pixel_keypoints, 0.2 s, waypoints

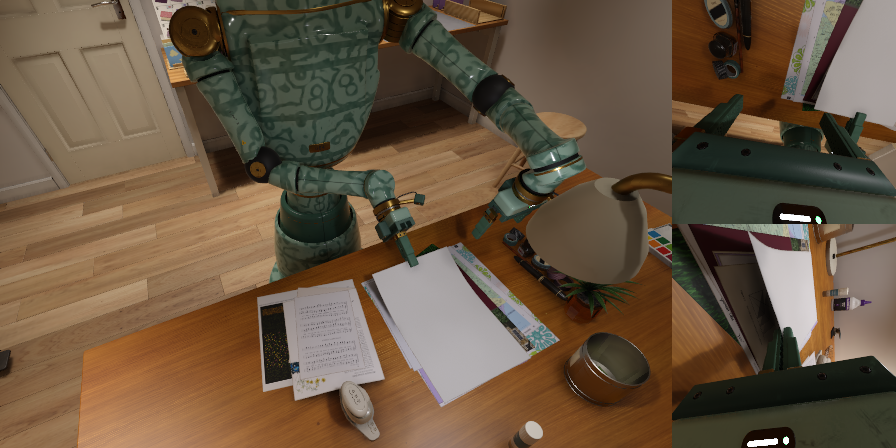R 179 90 834, 38 90 -23, 18 -31 -93, 2. L 365 2 791, -9 53 84, -91 31 -28, 108. Base. Camera 695, -3 -72 -69

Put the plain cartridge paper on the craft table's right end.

R555473463575543461578540469 L689452500638513500682487500 B500500500
